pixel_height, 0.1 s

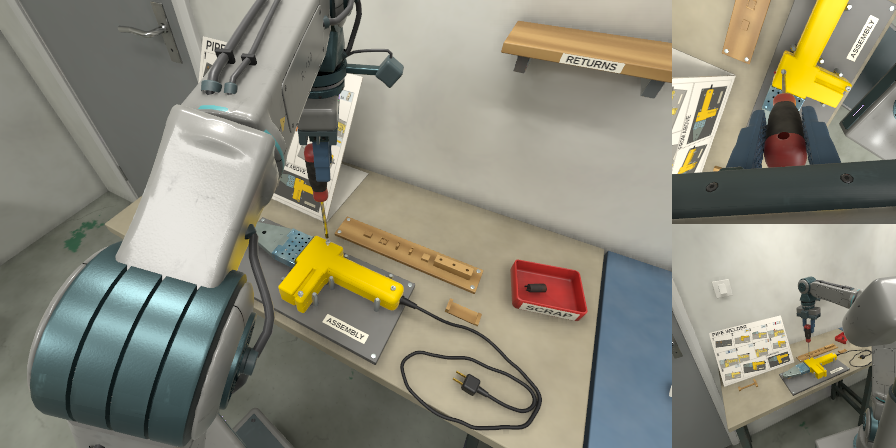R -28 336 424, 0 100 0, -4 0 -100, 31. Camera 567, -2 74 67, 100 3 0

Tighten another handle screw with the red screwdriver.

R323163231500461500491
